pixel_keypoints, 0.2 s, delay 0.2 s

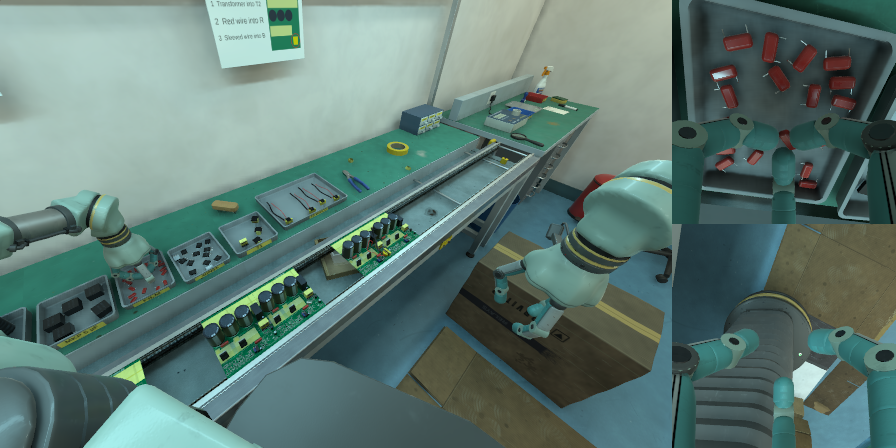R 316 150 437, -7 72 69, 58 59 -55, 44, tips 0 -31 146, 26 15 146, -26 15 147. L -525 146 707, -3 74 68, 14 -67 73, 11, tips 0 14 132, 11 -7 132, -11 -7 132. Base. Head 22 42. Camera 686, 3 -74 -67

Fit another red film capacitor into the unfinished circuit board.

R735554476660590490695643480t500500500i500500500m499500500 L289514441316559442310567452t500498499i497502497m503502497 B500500500 E500500
